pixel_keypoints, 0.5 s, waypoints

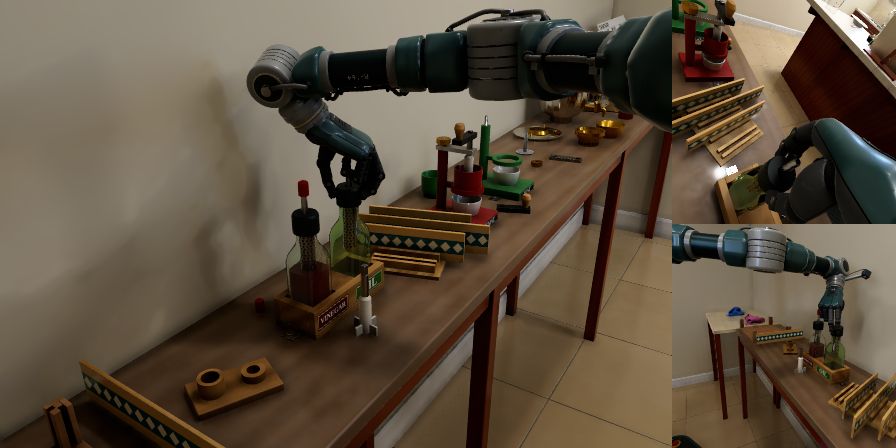R 21 -55 955, 1 86 50, 100 -3 3, 34, tips 15 22 124, 24 71 125, 6 70 125, -10 43 56, -22 42 51. Base. Camera 533, -4 -91 -41

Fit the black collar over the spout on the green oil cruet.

R507344500499446507522450493t503528491i498486496m500488496r500500500l500500500 B500500500
